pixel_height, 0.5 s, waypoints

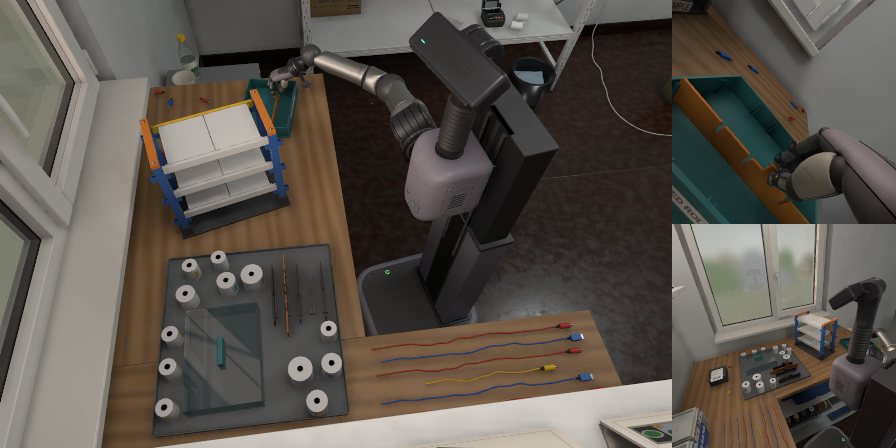R -211 1149 1296, -19 98 -1, -98 -19 5, 0, tips 12 36 104, 19 45 105, 5 45 105, -9 37 47. Base. Camera 1207, 0 84 54, 100 0 0

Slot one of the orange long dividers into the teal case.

R276094052500501500500t503526485i497484492m499485491r500500500 B500500500
